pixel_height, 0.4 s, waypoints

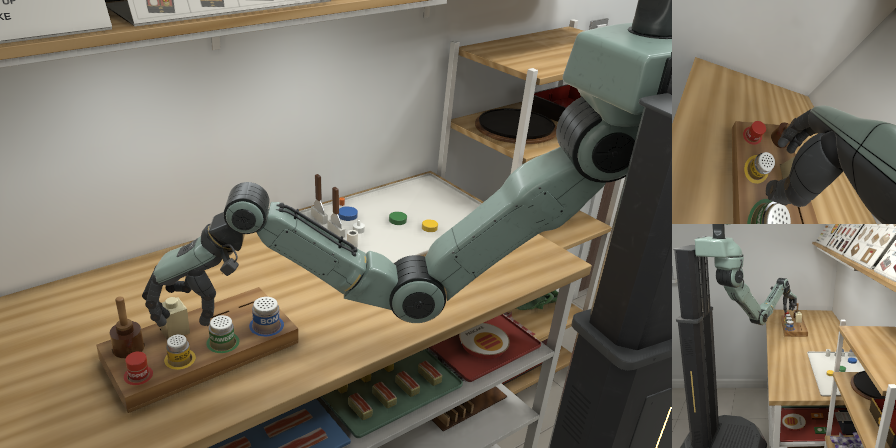R -270 790 996, -2 100 1, -100 -2 8, 59, tips 19 17 149, 31 95 150, 9 95 150, -13 48 79. Base. Camera 928, 1 51 86, 100 -2 0

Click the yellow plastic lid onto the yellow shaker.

R231299132500513498501t500499500i500500500r500500499 B500500500
